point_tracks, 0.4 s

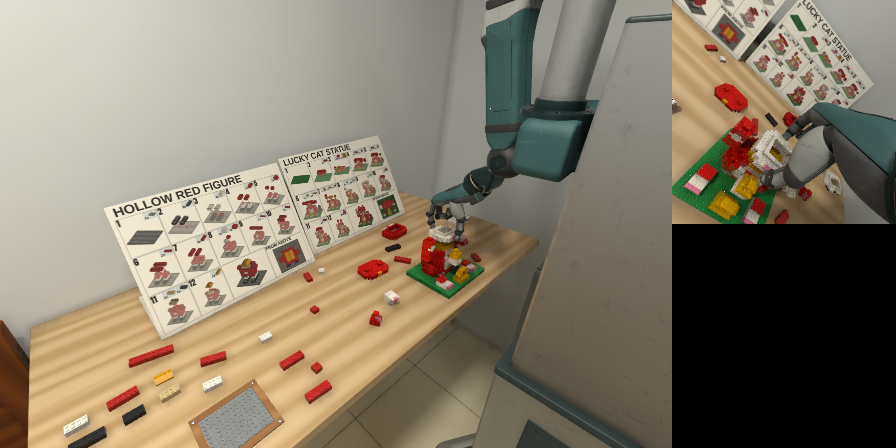R 275 16 818, 5 87 48, -62 -35 70, 37, tips 15 10 124, 15 79 125, 6 45 64. Base. Camera 533, -3 -88 -47
0: (448.1, 185.5, 0.761)
1: (452.3, 233.4, 0.799)
2: (433.2, 225.3, 0.838)
3: (0.015, 0.010, 0.124)
4: (0.015, 0.079, 0.125)
5: (0.006, 0.045, 0.064)
base: (0.000, 0.000, 0.000)

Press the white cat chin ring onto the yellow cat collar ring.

0: (447.5, 187.1, 0.760)
1: (449.3, 233.7, 0.804)
2: (435.3, 227.8, 0.833)
3: (0.016, 0.029, 0.122)
4: (0.016, 0.061, 0.122)
5: (0.006, 0.044, 0.064)
